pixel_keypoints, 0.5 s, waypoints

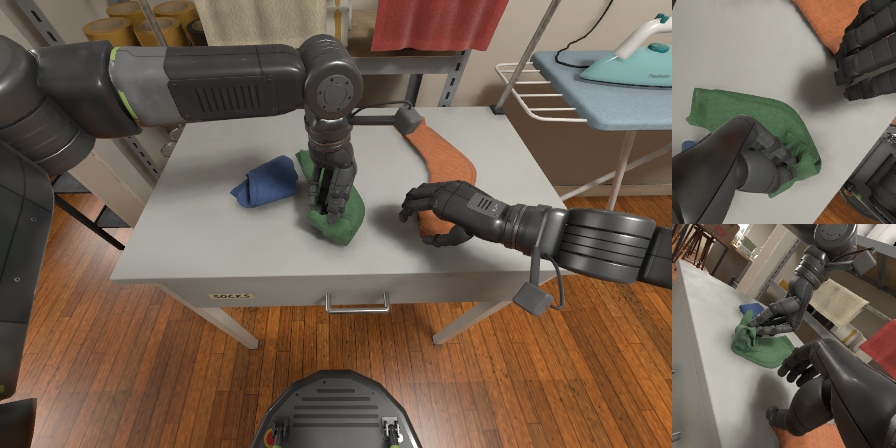R 141 5 454, -34 26 90, -67 -74 -4, 40, tips 15 19 125, 21 74 125, 4 75 125, -13 75 122, -27 77 109. L -5 -17 467, -19 92 35, -27 29 -92, 0, tips 16 -39 125, 22 -52 126, 5 -50 125, -12 -47 122, -28 -49 109. Base. Head 0 46. Camera 1251, 0 -57 -82

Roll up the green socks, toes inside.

R637469500t500500499i500500500m500500500r500501500l500500500 L512376563498479523500476524t504462480i497521490m500509496r500500500l500500500 B500500500
